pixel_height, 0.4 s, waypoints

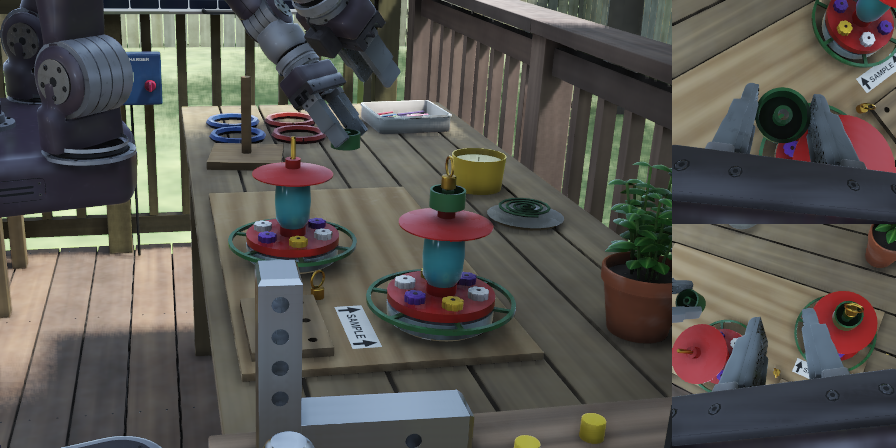R 58 209 1162, 52 72 46, 66 0 -75, 34. L 27 348 1379, 59 72 -37, -54 0 -84, 46. Camera 557, 1 34 94, 100 -2 0

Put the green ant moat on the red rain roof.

R376070347500500500500 L303112249500501501487
